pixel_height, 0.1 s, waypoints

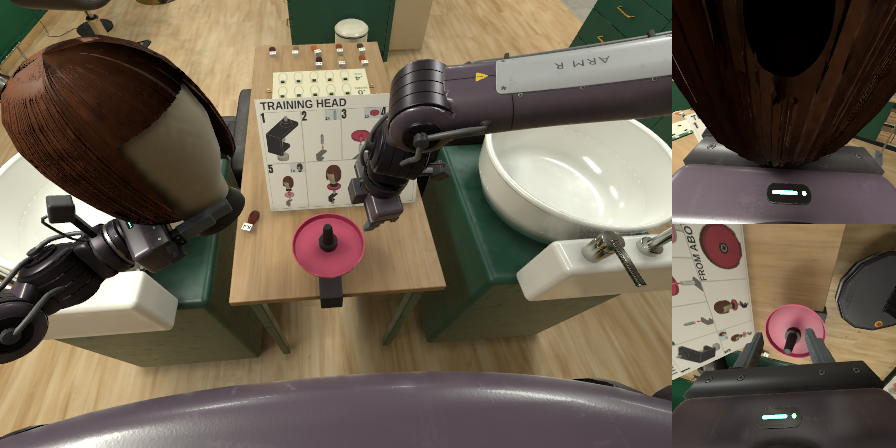R 56 495 352, -13 96 24, 21 26 -94, 60. L -178 362 286, 81 -8 58, 58 0 -81, 58. Base. Head -4 57. Camera 753, 0 84 54, 100 0 0

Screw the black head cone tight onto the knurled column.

R402202277540439502500 L258194361499510501491 B500500500 E499500
